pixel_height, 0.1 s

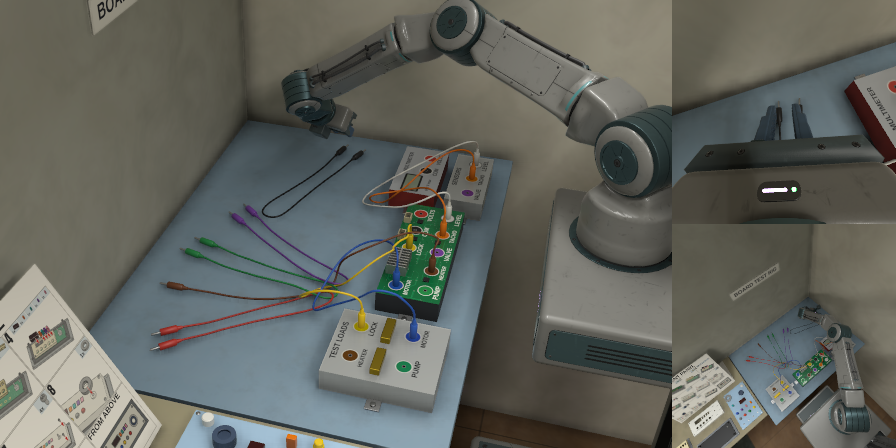R 27 933 1642, 37 69 62, 86 0 -51, 22. Base. Camera 1008, 1 58 81, 100 -1 0

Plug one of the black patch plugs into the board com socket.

R339135047506501497500 B500500500
